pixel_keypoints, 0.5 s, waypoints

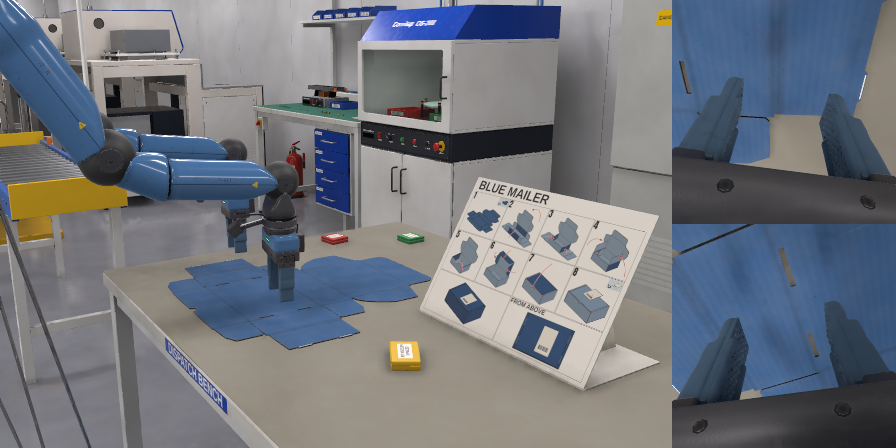R -110 130 1458, -1 96 30, -37 -28 89, 60. L -242 51 1781, 3 98 19, -36 -16 92, 60. Base. Camera 1342, -1 -97 -24

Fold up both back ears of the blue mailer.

R444511500 L398457500 B566438549
